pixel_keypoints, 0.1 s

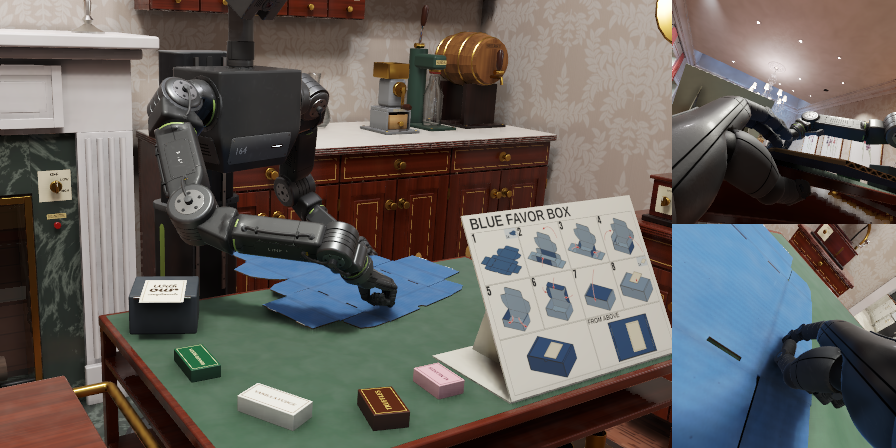R 77 180 1500, 4 94 33, 77 -24 59, 0, tips 28 66 79, 24 93 102, 5 34 53, -8 31 49, -19 32 46. L 16 74 1847, -59 27 -77, -59 50 63, 44, tips 12 -11 105, 20 -68 105, 5 -68 105, -8 -34 56, -18 -33 50. Base. Camera 556, 4 -97 -26

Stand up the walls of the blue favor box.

R537554502534639500541635500t500500500i498489503m500500500r500500500l500500500 L533523499500553498514536501t500500500i500500500m500500500r500501500l500500500
